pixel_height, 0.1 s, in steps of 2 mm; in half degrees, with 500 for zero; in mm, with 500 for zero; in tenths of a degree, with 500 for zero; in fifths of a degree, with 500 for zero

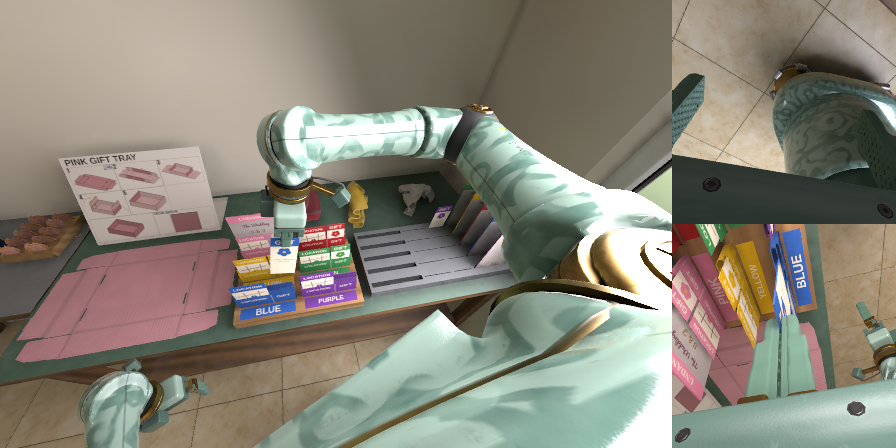R -100 353 275, -20 98 -4, 18 0 -98, 0. L -382 699 35, 0 100 0, 85 0 53, 110. Base. Head -32 48. Camera 1434, 0 74 67, 100 0 0

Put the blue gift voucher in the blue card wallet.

R278251522500500501500 L177405368 B500500500
